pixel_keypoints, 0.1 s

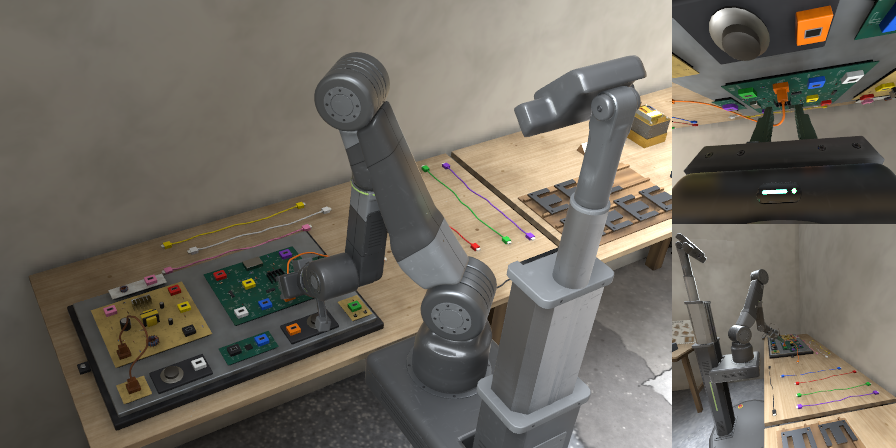R -93 125 1673, -38 12 92, -89 21 -40, 30. Base. Camera 1206, 2 -79 -61

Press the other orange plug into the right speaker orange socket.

R476574491467575492444578492 B500500500
